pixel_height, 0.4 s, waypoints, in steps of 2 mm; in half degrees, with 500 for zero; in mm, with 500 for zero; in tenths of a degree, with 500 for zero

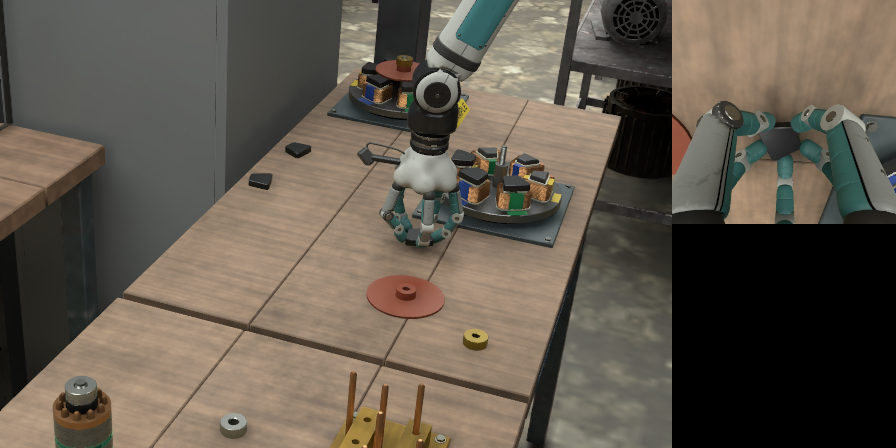R 186 826 1523, 0 100 0, 93 0 38, 38, tips 0 -28 145, 25 -8 144, 15 21 144, -15 23 145, -26 -8 144. Base. Camera 1707, 3 47 88, 100 -6 0

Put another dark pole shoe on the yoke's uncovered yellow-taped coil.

R472165489499447499485t500509496i490504495m494492496r505487494l513503494
